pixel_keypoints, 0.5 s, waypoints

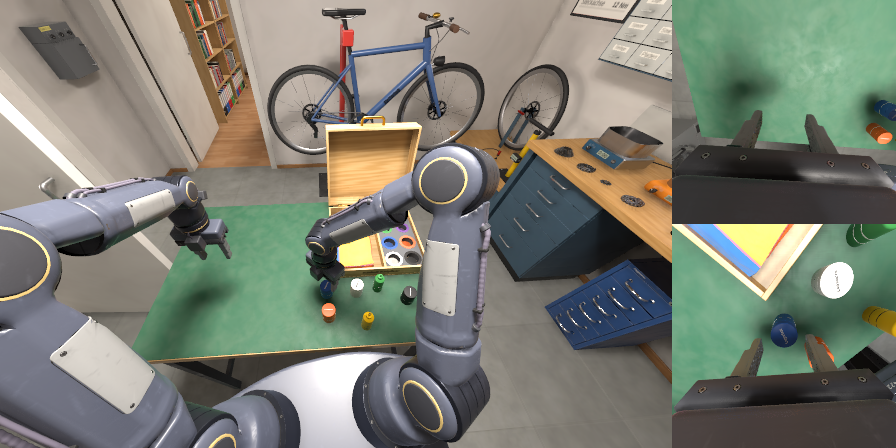R -32 179 706, 0 66 75, 75 50 -44, 58. L -337 85 627, -1 67 74, 100 -4 5, 58. Base. Head -12 48. Camera 1596, 0 -67 -74

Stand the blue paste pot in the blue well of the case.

R489564549481581542498603544 L360501500 B500500500
